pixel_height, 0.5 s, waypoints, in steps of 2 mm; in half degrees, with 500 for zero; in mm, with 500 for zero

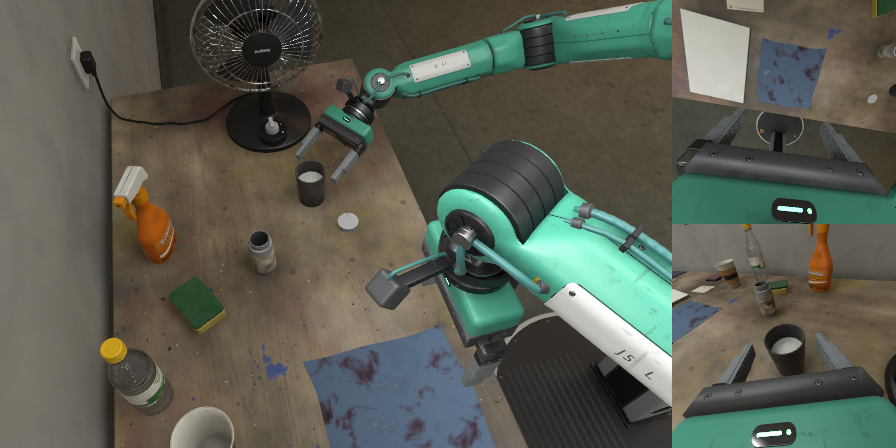R -37 801 741, -60 37 -71, -76 0 65, 89. L 122 510 242, 0 100 0, -26 0 97, 110. Camera 1789, 0 81 59, 100 0 0

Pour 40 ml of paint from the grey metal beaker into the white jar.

R308189469500500500500 L449322639500500500500
